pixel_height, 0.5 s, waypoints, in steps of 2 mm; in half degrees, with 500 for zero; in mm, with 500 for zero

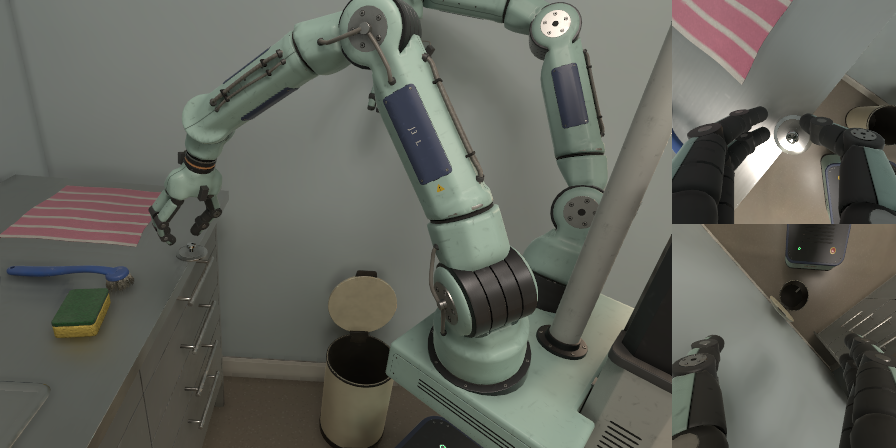R 192 236 1240, 0 100 0, -71 0 -71, 152, tips 0 -92 177, 15 90 178, -15 90 178. L -299 479 849, -30 94 17, 74 12 66, 40, tips 0 32 176, 15 -30 178, -15 -30 178. Camera 1442, 4 46 89, 100 -9 0

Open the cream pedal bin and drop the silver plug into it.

R396100603 L188232481500500500502t500500500i500499500m500499500
